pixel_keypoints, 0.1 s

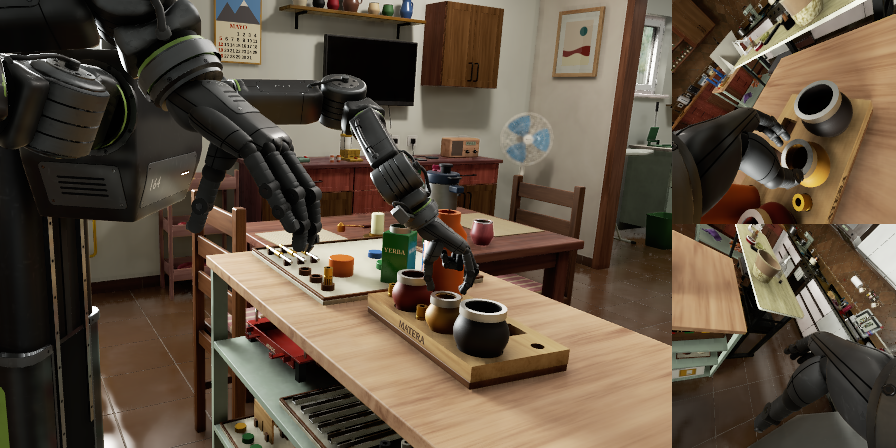R -68 3 474, -4 97 22, 95 10 -28, 81, tips 13 -10 103, 18 89 104, 3 90 105, -11 90 102, -24 88 86. L 189 105 1002, -4 98 21, -100 -6 8, 41, tips 12 -13 105, 20 -66 105, 5 -66 105, -8 -33 55, -17 -33 50. Base. Camera 426, 4 -98 -21

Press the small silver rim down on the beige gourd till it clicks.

R416276500360495500473514500 L614489499594590499624593499t500497500i500505500m500504500r500500501l500500501 B500500500
